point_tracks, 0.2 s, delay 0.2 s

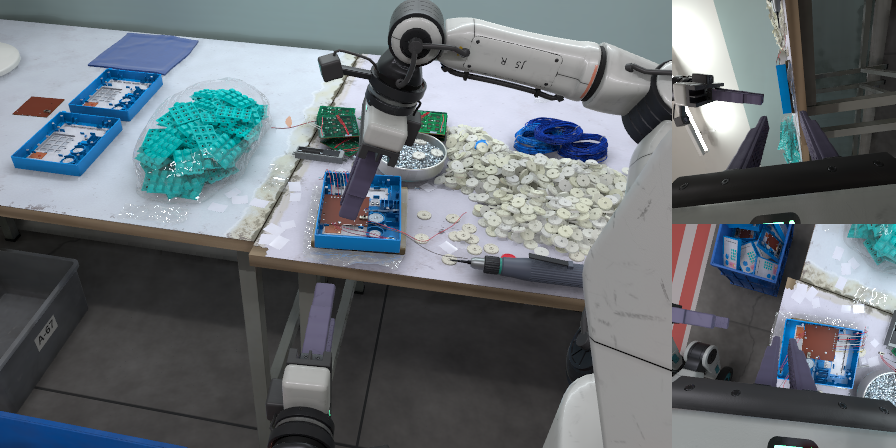R 20 -27 871, -28 73 62, 7 -63 77, 14. L -15 110 805, 11 -63 77, -1 78 63, 52. Camera 625, 1 -77 -63
0: (376.7, 132.3, 0.796)
1: (348.5, 211.3, 0.858)
2: (349.9, 196.3, 0.884)
10: (310.4, 387.0, 0.712)
11: (323.7, 328.2, 0.827)
12: (323.6, 289.3, 0.782)

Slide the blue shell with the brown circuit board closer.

0: (376.4, 136.6, 0.800)
1: (348.4, 214.9, 0.862)
2: (349.8, 199.9, 0.888)
10: (310.4, 390.3, 0.716)
11: (323.6, 331.3, 0.831)
12: (323.5, 292.8, 0.786)
